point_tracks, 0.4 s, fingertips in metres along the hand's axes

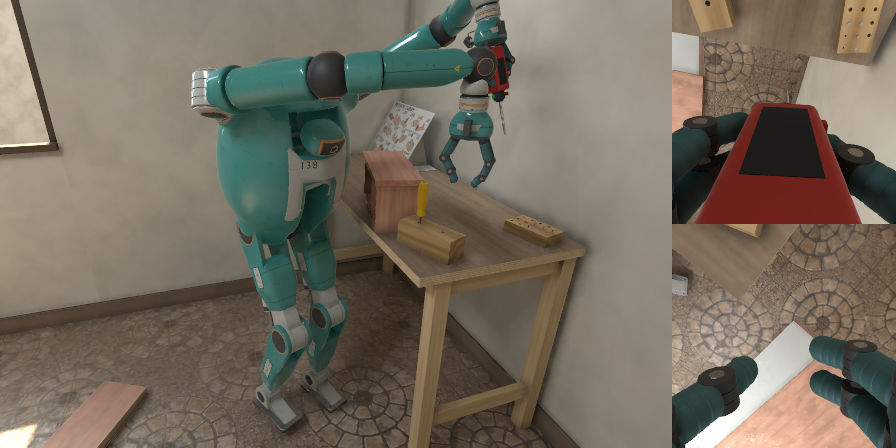R 290 -104 927, 2 91 41, 88 18 -44, 30, tips 0 -24 146, 12 23 147, -12 23 147. L 410 -365 1055, 21 96 19, 88 -27 39, 35, tips 0 26 144, 12 -26 146, -12 -26 146. Base. Camera 1325, 1 -91 -41
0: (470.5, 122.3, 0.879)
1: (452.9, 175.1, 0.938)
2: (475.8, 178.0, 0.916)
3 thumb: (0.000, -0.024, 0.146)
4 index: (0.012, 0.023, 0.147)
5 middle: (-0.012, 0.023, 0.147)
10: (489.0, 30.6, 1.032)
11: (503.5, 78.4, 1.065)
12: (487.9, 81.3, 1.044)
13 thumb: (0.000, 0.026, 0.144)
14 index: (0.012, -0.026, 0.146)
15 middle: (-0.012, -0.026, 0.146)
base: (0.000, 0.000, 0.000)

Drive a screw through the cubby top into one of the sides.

0: (469.8, 122.0, 0.880)
1: (452.2, 174.7, 0.939)
2: (475.2, 177.6, 0.917)
3 thumb: (0.000, -0.025, 0.145)
4 index: (0.012, 0.024, 0.146)
5 middle: (-0.012, 0.024, 0.146)
10: (488.3, 30.0, 1.033)
11: (500.8, 78.1, 1.063)
12: (489.4, 80.3, 1.048)
13 thumb: (0.000, -0.019, 0.117)
14 index: (0.012, 0.012, 0.129)
15 middle: (-0.012, 0.012, 0.129)
base: (0.009, 0.003, -0.041)
